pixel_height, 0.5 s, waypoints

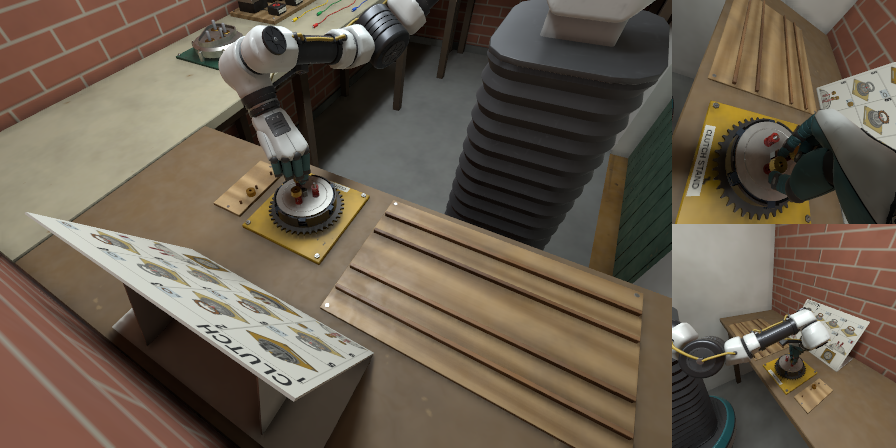R -105 470 532, 0 100 0, 57 0 -82, 8, tips 15 29 125, 16 62 125, 7 43 74, -10 40 66, -21 39 59. Base. Camera 558, -4 76 65, 100 6 0

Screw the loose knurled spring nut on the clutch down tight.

R297175087500614501492t502519494i503483494m500500495r500500495l500500497 B500500500
